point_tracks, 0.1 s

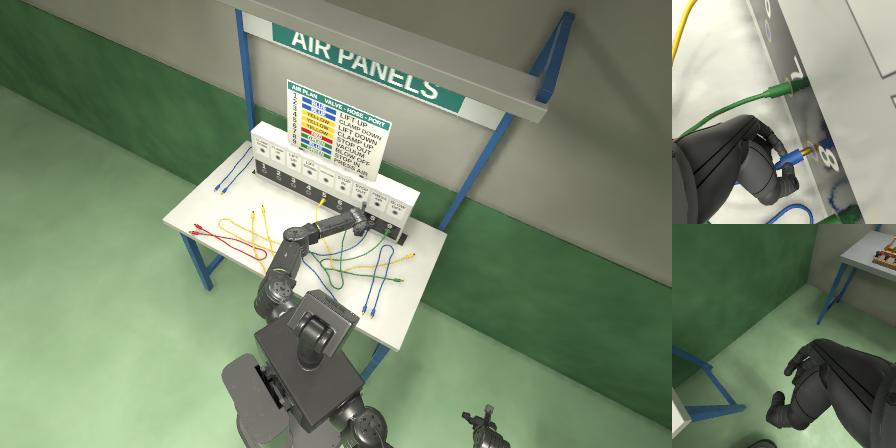R 402 573 1074, -37 -2 93, 85 40 34, 14, tips 14 21 90, 14 58 92, 5 37 62, -8 34 56, -18 33 50. L 152 24 1662, 74 27 62, 66 -14 -74, 4, tips 15 -27 91, 15 -49 93, 6 -38 52, -9 -36 46, -18 -35 42. Base. Camera 2212, 10 -58 -81
0: (501.3, 437.2, 0.962)
1: (465.2, 413.1, 1.068)
2: (473.4, 415.5, 1.080)
3: (0.014, 0.021, 0.090)
4: (0.014, 0.058, 0.092)
5: (0.005, 0.037, 0.062)
6: (-0.008, 0.034, 0.056)
7: (-0.018, 0.033, 0.050)
10: (349.2, 221.3, 1.588)
11: (369.6, 227.9, 1.653)
12: (365.9, 228.6, 1.670)
13: (0.015, -0.027, 0.091)
14: (0.015, -0.049, 0.093)
15: (0.006, -0.038, 0.052)
16: (-0.009, -0.036, 0.046)
17: (-0.018, -0.035, 0.042)
base: (0.000, 0.000, 0.000)

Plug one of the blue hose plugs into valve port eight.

4: (0.014, 0.058, 0.091)
5: (0.005, 0.037, 0.063)
10: (349.1, 221.7, 1.586)
11: (369.2, 228.4, 1.652)
12: (366.1, 229.0, 1.667)
13: (0.017, -0.039, 0.085)
14: (0.017, -0.037, 0.086)
15: (0.006, -0.039, 0.052)
16: (-0.009, -0.037, 0.047)
